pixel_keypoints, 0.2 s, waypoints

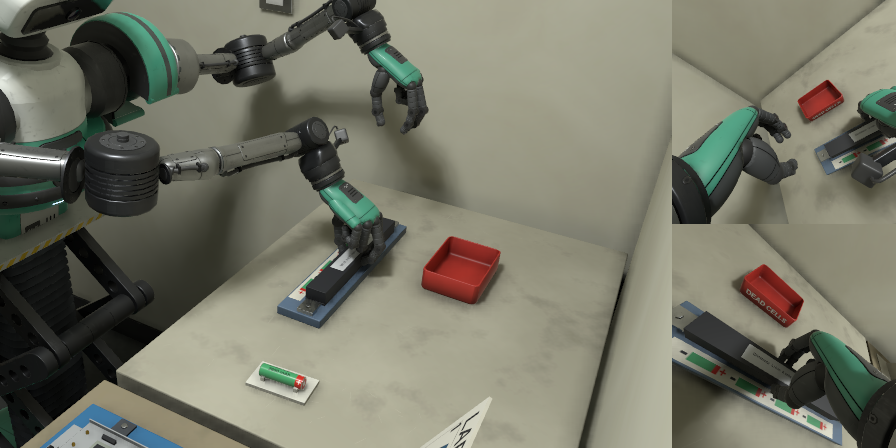R 35 49 1183, -7 87 48, 89 28 -37, 30, tips 15 23 124, 23 67 125, 5 67 125, -10 40 63, -21 39 57. L 105 -186 1233, -7 87 48, -90 -27 35, 33, tips 15 -23 124, 24 -71 126, 7 -71 125, -10 -40 66, -21 -39 60. Base. Camera 651, 6 -87 -48

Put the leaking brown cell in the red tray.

R525445497510532495528541499t505541483i499478492m500479491r500500498l500501499 L564250500t500500500i500500499m500500500r500500500l500500500 B500500500
